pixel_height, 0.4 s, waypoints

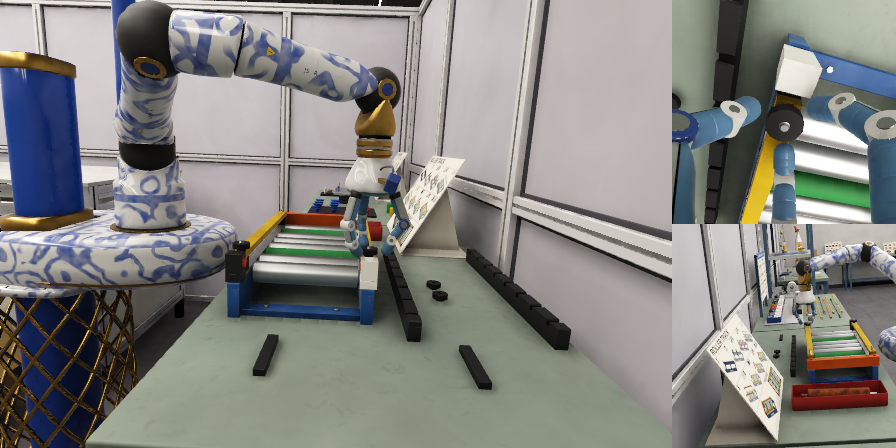R 64 165 666, 1 100 0, -96 1 29, 40, tips 0 -28 146, 24 14 146, -24 14 146. Base. Camera 286, 1 19 98, 100 -4 0

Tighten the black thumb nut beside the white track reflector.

R369244123500501500492t500504500i496498500m503498500 B500500500
